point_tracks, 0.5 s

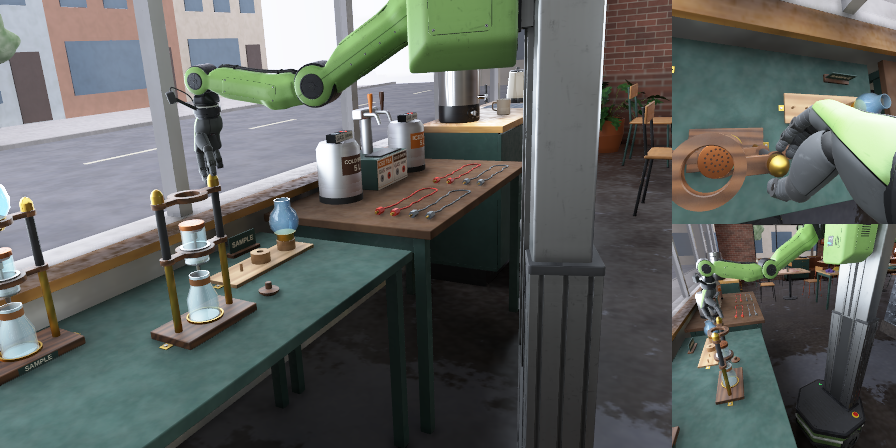R -296 -117 1360, 28 93 -24, -29 32 90, 35, tips 15 22 125, 24 72 125, 6 72 125, -10 41 66. Base. Camera 595, -7 -96 -28
0: (199.4, 129.2, 1.389)
1: (211.8, 169.3, 1.335)
2: (209.6, 178.6, 1.385)
3: (0.015, 0.022, 0.125)
4: (0.024, 0.072, 0.125)
5: (0.006, 0.072, 0.125)
6: (-0.010, 0.041, 0.066)
base: (0.000, 0.000, 0.000)

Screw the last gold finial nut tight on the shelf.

0: (175.0, 134.6, 1.326)
1: (218.3, 167.5, 1.349)
2: (201.0, 181.4, 1.361)
5: (0.007, 0.072, 0.125)
